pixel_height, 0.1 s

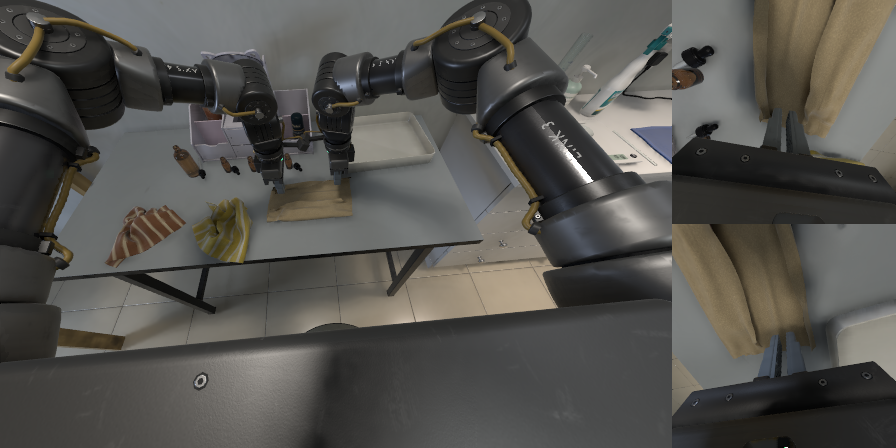R 4 503 477, 0 100 1, -10 -1 100, 9. L -164 505 444, 0 100 0, 9 0 -100, 8. Base. Head -5 58. Camera 558, 0 85 53, 100 0 0

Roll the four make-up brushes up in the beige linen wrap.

R328186053500500500491 L283192052500499500492 B500500500 E500500
